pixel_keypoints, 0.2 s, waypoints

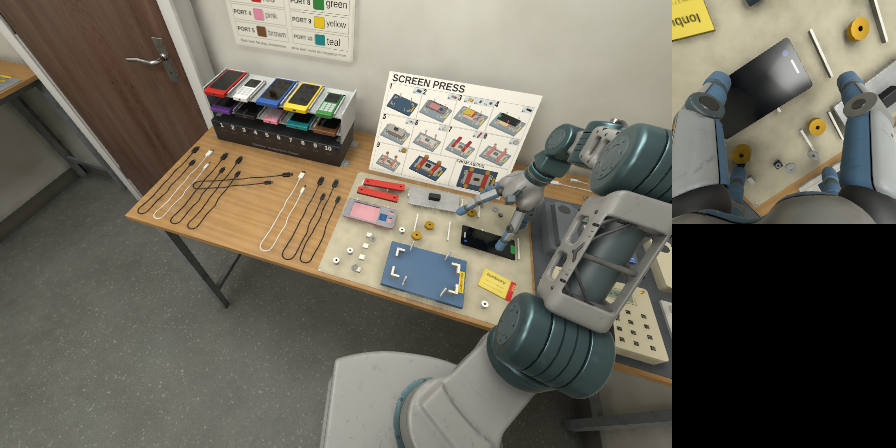R 438 -18 828, -22 57 79, 8 -80 60, 160, tips 0 -93 158, 93 0 158, 0 93 158, -94 0 157. Base. Camera 692, 0 -60 -80

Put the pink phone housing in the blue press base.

R681443508660526506643452506t500500500i500500500m500500500r501500500 B500500500
